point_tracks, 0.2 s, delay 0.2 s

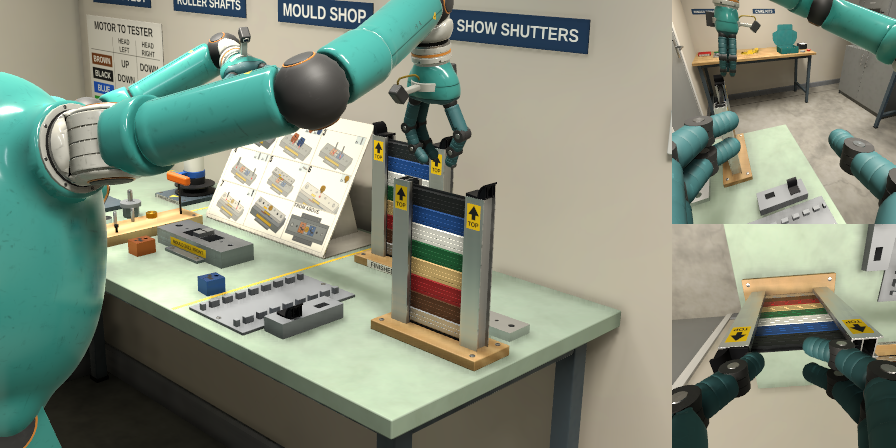R 158 -107 1467, 11 91 41, -67 -23 71, 29, tips 0 -24 146, 12 23 146, -12 22 146. L -130 -234 1704, 39 46 -80, -92 17 -35, 70, tips 0 44 146, 12 -43 147, -12 -43 147. Base. Camera 652, 0 -96 -29
0: (432.1, 77.9, 1.418)
1: (450.0, 156.5, 1.449)
2: (426.0, 150.7, 1.484)
3: (0.000, -0.024, 0.146)
4: (0.012, 0.023, 0.146)
5: (-0.012, 0.022, 0.146)
10: (241.6, 69.4, 1.800)
11: (238.4, 94.9, 1.689)
12: (286.1, 88.8, 1.720)
13: (0.000, 0.044, 0.146)
14: (0.012, -0.043, 0.147)
15: (-0.012, -0.043, 0.147)
base: (0.000, 0.000, 0.000)

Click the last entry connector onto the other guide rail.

0: (368.6, 105.8, 1.455)
1: (392.1, 179.7, 1.491)
2: (370.2, 173.5, 1.527)
4: (0.012, 0.022, 0.146)
10: (241.6, 69.5, 1.800)
11: (238.3, 95.0, 1.689)
12: (286.3, 88.9, 1.721)
13: (0.000, 0.045, 0.146)
14: (0.012, -0.044, 0.147)
